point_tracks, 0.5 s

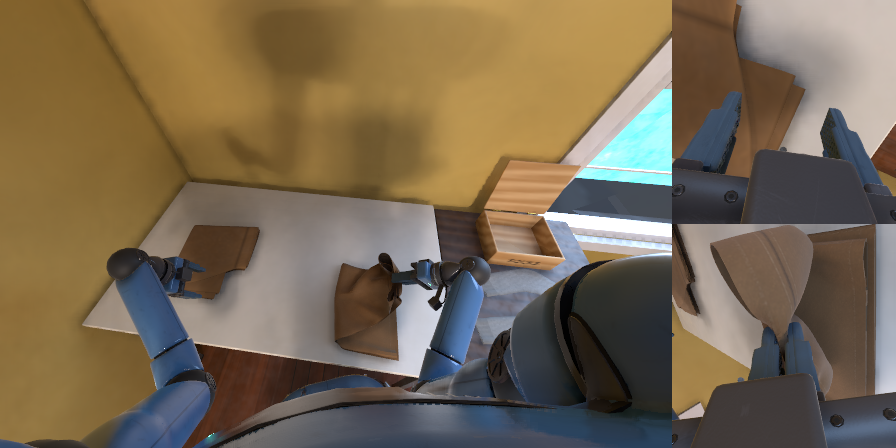R 193 173 774, -69 24 68, 70 49 53, 8. L -429 182 763, 20 40 89, 8 90 -43, 70. Base. Head -12 52. Camera 846, 0 -61 -79
0: (433.1, 274.3, 0.692)
1: (393.8, 276.5, 0.767)
2: (399.0, 279.8, 0.782)
10: (164.7, 273.2, 0.656)
11: (194.0, 296.8, 0.744)
12: (198.7, 267.5, 0.782)
base: (0.000, 0.000, 0.000)
head: (-0.211, 0.909)

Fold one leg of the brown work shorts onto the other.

0: (434.5, 275.5, 0.699)
1: (395.4, 277.6, 0.773)
2: (400.0, 280.7, 0.787)
